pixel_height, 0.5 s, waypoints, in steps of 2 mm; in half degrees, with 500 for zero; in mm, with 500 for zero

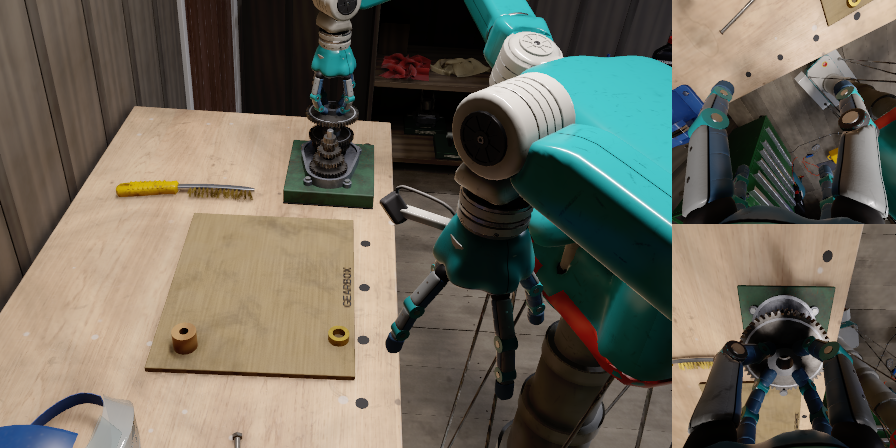R 20 595 1197, 1 100 0, 68 0 -73, 29, tips 0 -21 122, 22 0 122, 0 21 122, -20 0 122. L 144 446 448, 0 100 0, -29 0 96, 126, tips 0 73 123, 73 0 123, 0 -73 123, -73 0 123. Camera 1628, 3 59 80, 100 -5 0

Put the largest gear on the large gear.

R331109513500500500485t500524486i468501479m499468479r530501480 L467327591
